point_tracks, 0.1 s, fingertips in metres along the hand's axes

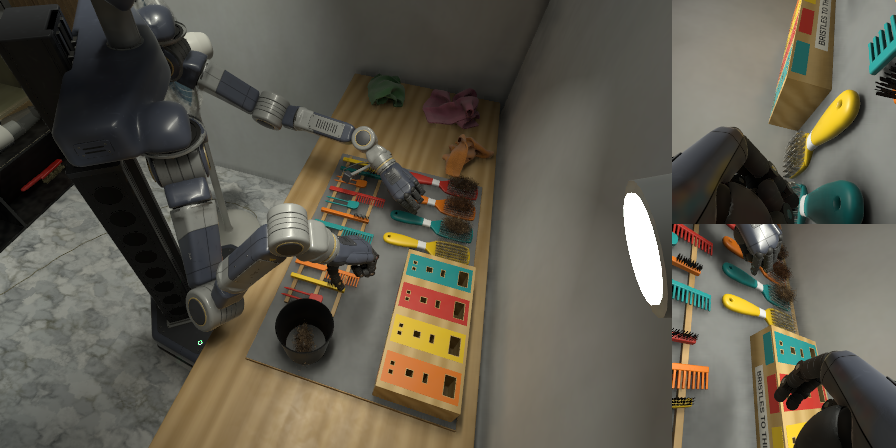R 35 110 795, 13 76 63, 81 -45 38, 47, tips 15 16 125, 23 77 125, 6 78 126, -10 40 65, -21 39 59. L 217 -38 1064, 62 61 50, -18 -51 84, 0, tips 21 -44 80, 18 -48 125, 6 -44 74, -10 -40 66, -22 -38 60. Base. Camera 850, 4 -63 -78
0: (344.9, 232.7, 0.719)
1: (338.8, 284.4, 0.782)
2: (364.3, 268.1, 0.807)
3 thumb: (0.015, 0.016, 0.125)
4 index: (0.023, 0.077, 0.125)
5 middle: (0.006, 0.078, 0.126)
6 ring: (-0.010, 0.040, 0.065)
7 little: (-0.021, 0.039, 0.059)
10: (389.4, 180.7, 1.004)
11: (411.9, 207.6, 1.072)
12: (414.4, 211.1, 1.056)
13 thumb: (0.021, -0.044, 0.080)
14 index: (0.018, -0.048, 0.125)
15 middle: (0.006, -0.044, 0.074)
16 ring: (-0.010, -0.040, 0.066)
17 little: (-0.022, -0.038, 0.060)
base: (0.000, 0.000, 0.000)

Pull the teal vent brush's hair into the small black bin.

0: (364.1, 219.6, 0.746)
1: (361.6, 271.7, 0.806)
2: (383.2, 253.7, 0.834)
4 index: (0.023, 0.078, 0.126)
5 middle: (0.006, 0.079, 0.125)
6 ring: (-0.010, 0.040, 0.066)
10: (389.3, 180.7, 1.004)
11: (411.8, 207.6, 1.072)
12: (414.4, 211.1, 1.056)
13 thumb: (0.022, -0.044, 0.080)
14 index: (0.017, -0.048, 0.125)
16 ring: (-0.010, -0.040, 0.067)
